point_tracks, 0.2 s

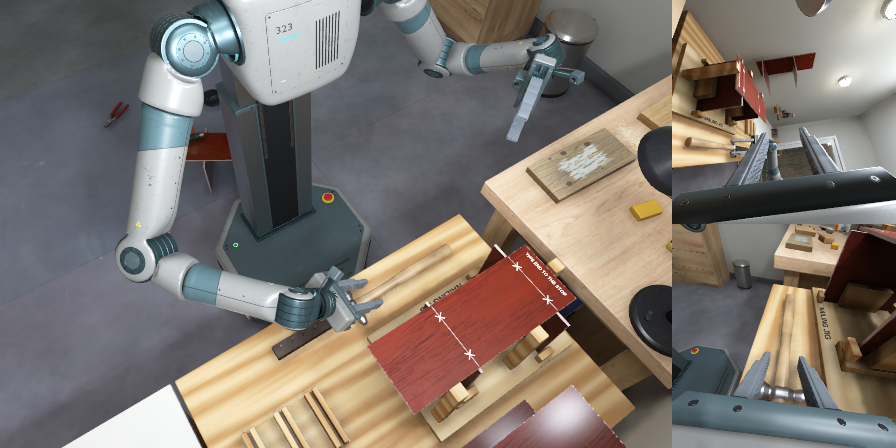R 79 165 1255, 62 -1 79, 55 72 -42, 50. L 393 -213 1152, -43 76 -49, 3 -53 -85, 57. Base. Camera 1987, 3 -52 -85
0: (337.2, 299.1, 1.161)
1: (360.0, 281.4, 1.270)
2: (377.2, 304.6, 1.241)
10: (531.0, 88.9, 1.210)
11: (522.8, 111.9, 1.119)
12: (511.4, 136.1, 1.184)
base: (0.000, 0.000, 0.000)

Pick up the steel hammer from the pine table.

0: (341.4, 298.7, 1.176)
1: (363.6, 281.5, 1.285)
2: (380.7, 304.4, 1.255)
10: (531.0, 88.9, 1.210)
11: (522.7, 111.9, 1.119)
12: (511.4, 136.1, 1.184)
